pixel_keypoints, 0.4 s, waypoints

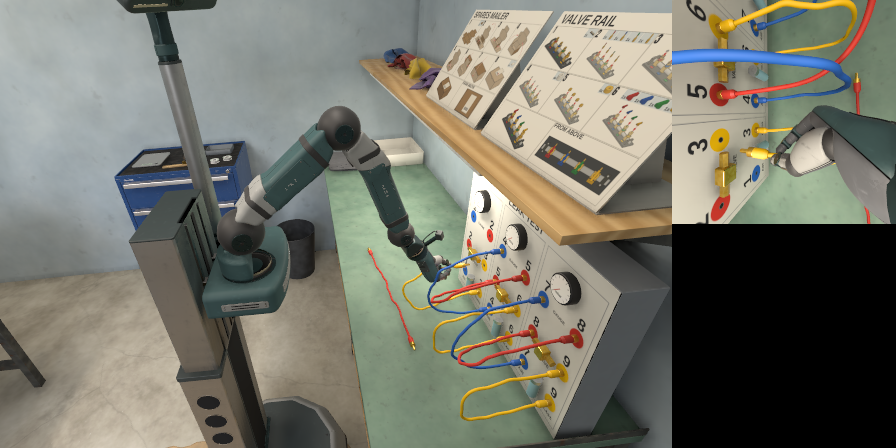R 351 134 1144, 75 -3 66, 4 100 -1, 0, tips 16 40 124, 16 58 125, 7 45 63. Base. Camera 909, -6 -85 -52

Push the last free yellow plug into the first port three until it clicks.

R597571489620560487620570488t502526488i505474488m500500499 B500500500
